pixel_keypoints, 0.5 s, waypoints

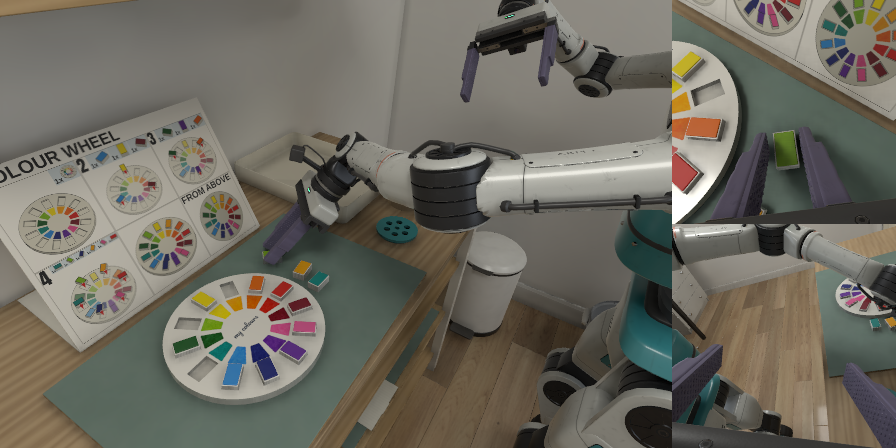R 305 -254 781, -29 89 -36, -76 2 65, 128. L -128 52 845, -64 68 35, -19 -58 79, 33. Base. Camera 576, 4 -81 -58

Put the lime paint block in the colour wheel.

L472475500435533485435542515
